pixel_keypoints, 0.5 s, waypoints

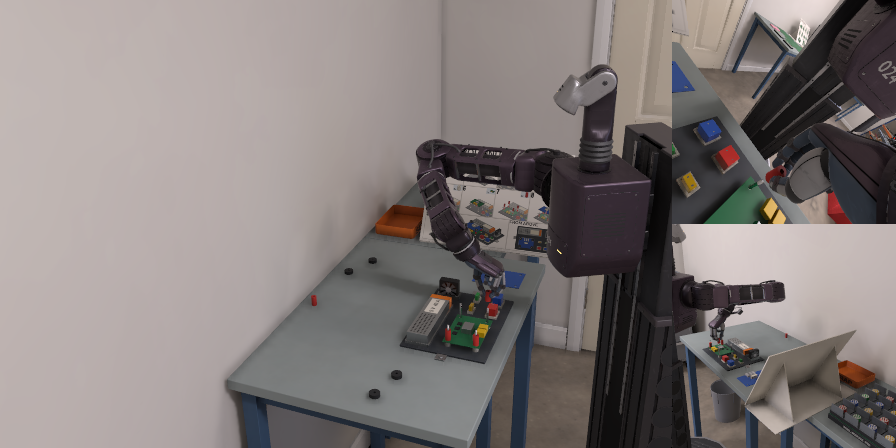R 362 161 1758, 5 91 41, 98 3 -19, 6, tips 12 29 104, 20 48 105, 5 47 105, -8 36 47, -18 35 43. Base. Camera 992, -5 -91 -41

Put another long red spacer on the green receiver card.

R652537502647604501655604502t500508498i499497499m500495498r500500500l500500500 B500500500
